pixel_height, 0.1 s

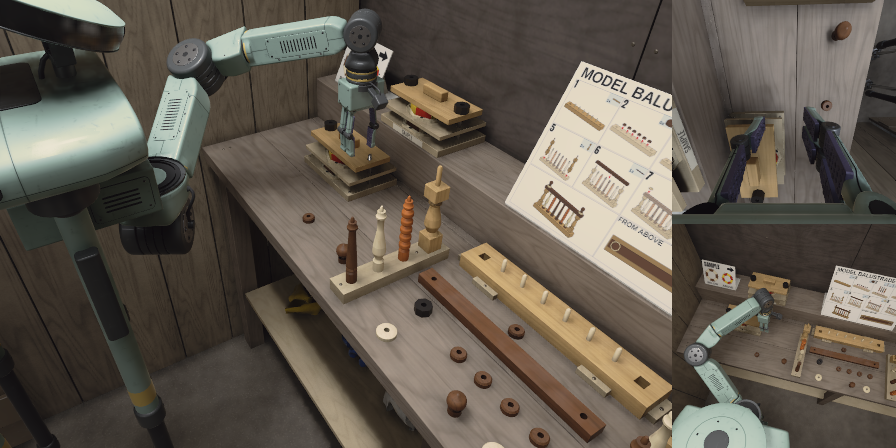R 51 571 1041, 0 100 1, -87 0 -49, 48. Base. Camera 763, 0 61 79, 100 0 0

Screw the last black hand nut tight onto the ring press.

R366151200499468500500 B500500500
